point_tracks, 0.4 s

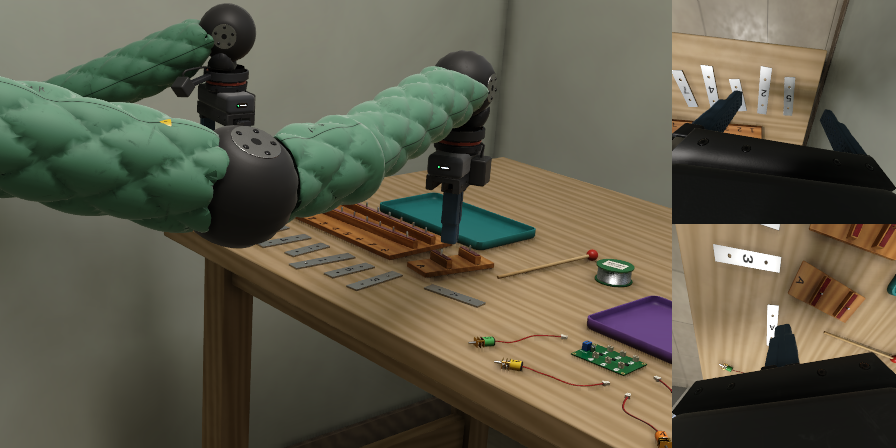R 157 14 1538, -5 95 30, 39 -26 88, 0. L -177 -95 1775, -5 95 31, -52 -29 80, 110. Camera 554, 5 -95 -31
0: (456.4, 147.9, 1.502)
1: (446.8, 234.8, 1.529)
2: (451.2, 230.9, 1.547)
10: (224.9, 88.6, 1.739)
11: (205.6, 153.5, 1.828)
12: (241.7, 173.7, 1.723)

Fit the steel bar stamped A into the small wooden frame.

0: (455.8, 154.2, 1.497)
1: (441.0, 244.7, 1.509)
2: (455.7, 234.0, 1.557)
10: (224.7, 88.6, 1.739)
11: (205.5, 153.5, 1.828)
12: (241.6, 173.7, 1.723)
